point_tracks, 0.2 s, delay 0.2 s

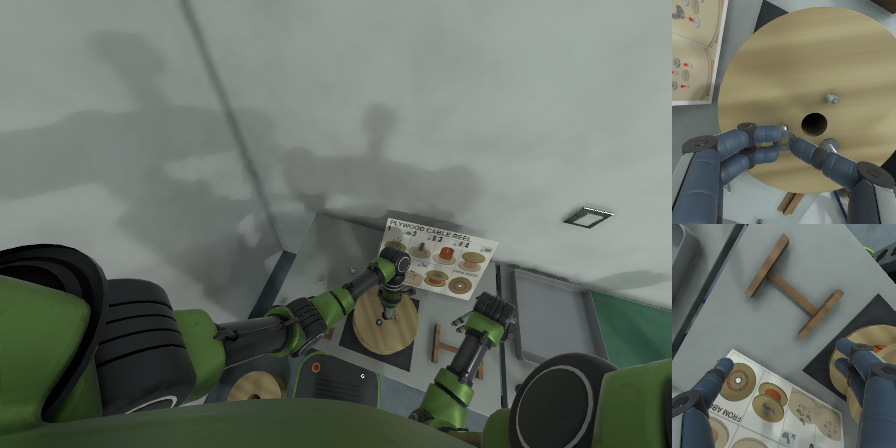R 465 322 801, 0 56 83, -90 35 -24, 112, tips 0 -65 145, 12 64 147, -12 64 147. L 181 296 875, 0 56 83, -1 83 -56, 9, tips 0 14 129, 12 -12 131, -12 -12 131. Base. Camera 1033, 0 -56 -83
0: (490.2, 308.0, 0.702)
1: (485.3, 308.7, 0.817)
2: (455.8, 325.9, 0.786)
3: (0.000, -0.065, 0.145)
4: (0.012, 0.064, 0.147)
5: (-0.012, 0.064, 0.147)
10: (389.6, 292.1, 0.775)
11: (383.8, 306.2, 0.867)
12: (383.0, 298.3, 0.883)
13: (0.000, 0.014, 0.129)
14: (0.012, -0.012, 0.131)
15: (-0.012, -0.012, 0.131)
base: (0.000, 0.000, 0.000)

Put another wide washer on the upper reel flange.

0: (490.3, 307.9, 0.702)
1: (485.5, 308.6, 0.818)
2: (455.9, 325.9, 0.786)
3: (0.000, -0.065, 0.146)
10: (389.4, 292.3, 0.781)
11: (383.5, 305.0, 0.875)
12: (383.0, 299.6, 0.886)
13: (0.000, 0.010, 0.127)
14: (0.012, -0.010, 0.130)
15: (-0.012, -0.009, 0.130)
